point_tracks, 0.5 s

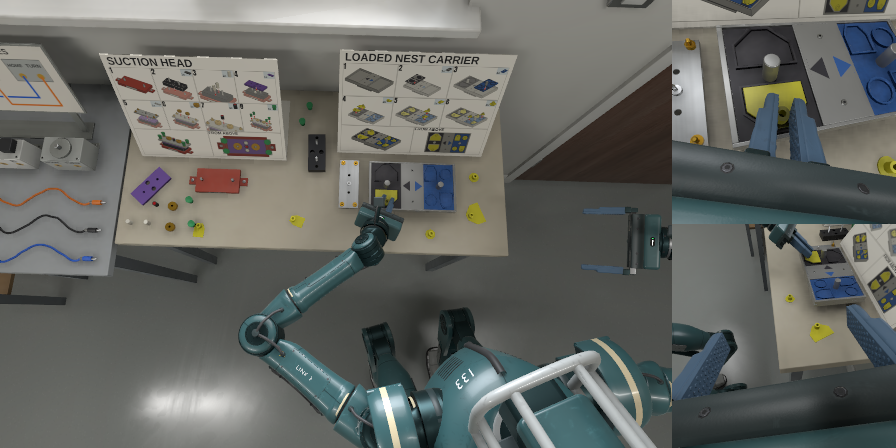R 549 33 864, -89 -3 45, 5 -100 2, 110. L 137 -61 1066, 31 -58 75, 92 39 -7, 12. Base. Camera 1095, 0 -21 -98
0: (656.8, 241.3, 0.809)
1: (586.4, 268.2, 0.862)
2: (588.4, 208.5, 0.865)
10: (375.8, 226.3, 0.976)
11: (391.5, 202.4, 1.065)
12: (380.5, 197.8, 1.068)
base: (0.000, 0.000, 0.000)

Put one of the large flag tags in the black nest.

0: (656.7, 241.2, 0.810)
1: (586.3, 268.1, 0.862)
2: (588.4, 208.4, 0.865)
10: (375.6, 226.6, 0.979)
11: (393.5, 203.7, 1.068)
12: (378.0, 197.2, 1.072)
